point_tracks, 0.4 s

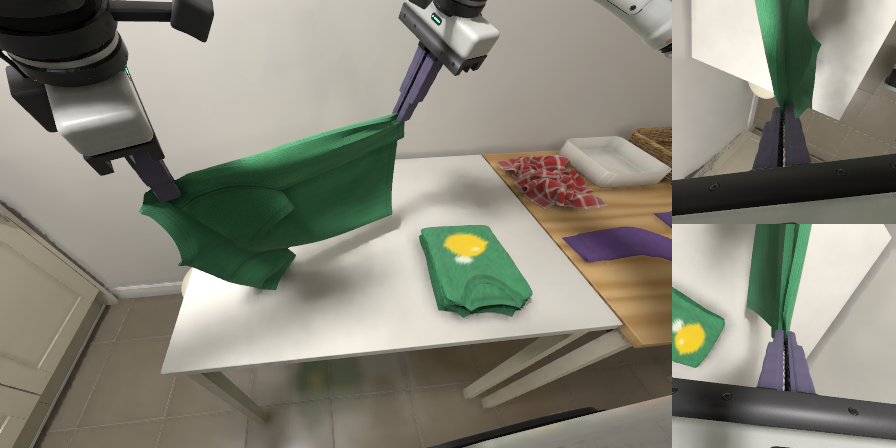R 119 -200 481, -18 44 88, -50 -81 30, 3. L -214 -46 338, -18 43 88, 50 82 -29, 4. Base. Head -12 47. Camera 535, 0 -68 -73
0: (436.4, 41.1, 0.375)
1: (405.8, 115.1, 0.477)
2: (398.2, 106.1, 0.484)
10: (111.7, 108.6, 0.232)
11: (167.1, 193.3, 0.334)
12: (161.2, 178.6, 0.341)
base: (0.000, 0.000, 0.000)
head: (-0.210, 0.820)

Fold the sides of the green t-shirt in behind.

0: (418.1, 60.1, 0.412)
1: (390.8, 122.1, 0.517)
2: (384.9, 114.1, 0.522)
10: (128.2, 127.8, 0.269)
11: (171.8, 194.2, 0.374)
12: (166.9, 182.7, 0.379)
head: (-0.211, 0.820)
